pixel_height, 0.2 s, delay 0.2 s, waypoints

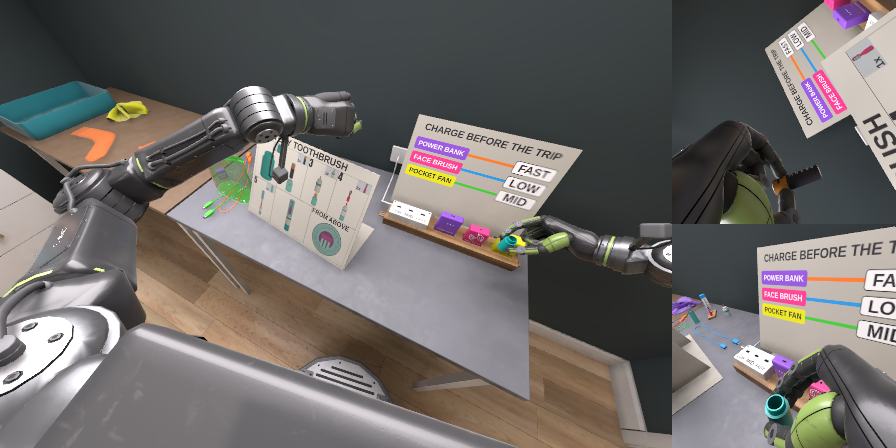R 405 441 289, -77 64 6, 7 -1 100, 18, tips 15 29 125, 23 61 125, 7 62 125, -10 43 56, -22 42 51. L 11 257 502, 16 37 92, -98 0 17, 3, tips 17 -33 107, 18 -58 108, 6 -44 68, -10 -41 60, -22 -40 55. Base. Camera 619, 0 79 62, 100 0 0

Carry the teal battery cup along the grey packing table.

R508242178500501500486t501518495i500492498m499491496r500499500l501499501 L340119362500500500497t500497499i501504498m500500500r500500500l500500500 B437436399
